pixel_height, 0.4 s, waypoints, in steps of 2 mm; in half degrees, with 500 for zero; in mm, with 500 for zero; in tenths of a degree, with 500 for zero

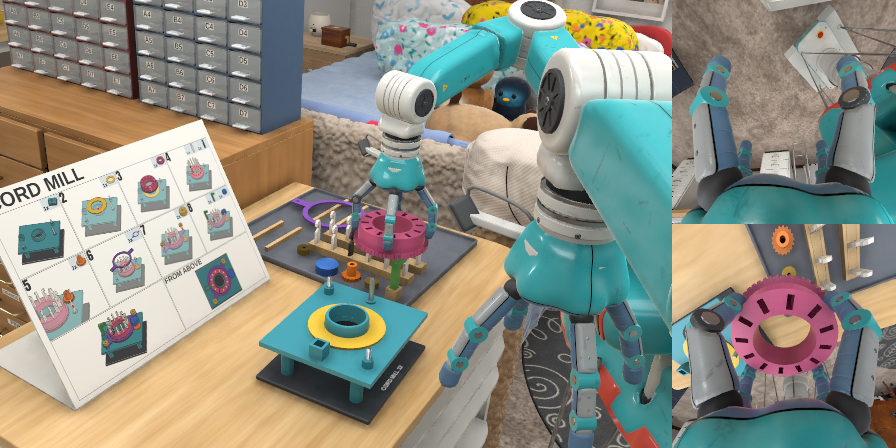R 117 501 1016, 0 100 0, 98 0 -18, 102, tips 0 -58 124, 59 0 124, 0 58 123, -57 0 124. L 178 335 439, 0 100 0, -9 0 100, 126, tips 0 73 123, 73 0 123, 0 -73 123, -73 0 123. Base. Camera 1380, 2 44 90, 100 -5 0

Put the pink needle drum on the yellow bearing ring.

R353266444500496500485t500511501i481498501m499481500r518498500 L541371522 B500500500
